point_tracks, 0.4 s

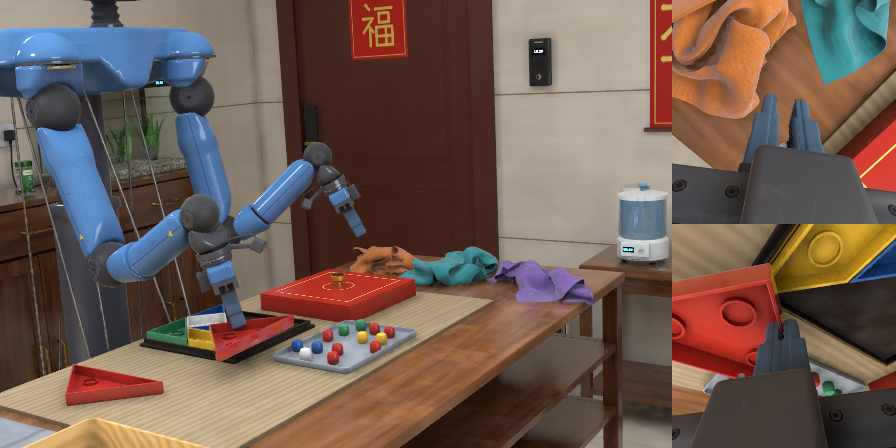R -193 188 1743, 30 93 22, -21 -16 96, 3. L 62 16 2351, 49 86 16, -2 20 -98, 13. Base. Camera 1386, -6 -98 -18
0: (216.5, 262.5, 1.717)
1: (237.0, 320.4, 1.732)
2: (235.8, 317.4, 1.754)
10: (336.2, 190.0, 2.332)
11: (358.5, 230.4, 2.335)
12: (358.4, 227.8, 2.368)
base: (0.000, 0.000, 0.000)

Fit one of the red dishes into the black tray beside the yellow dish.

0: (228.5, 252.7, 1.818)
1: (247.9, 307.3, 1.834)
2: (247.1, 304.8, 1.853)
10: (336.2, 189.9, 2.332)
11: (358.5, 230.3, 2.335)
12: (358.4, 227.8, 2.368)
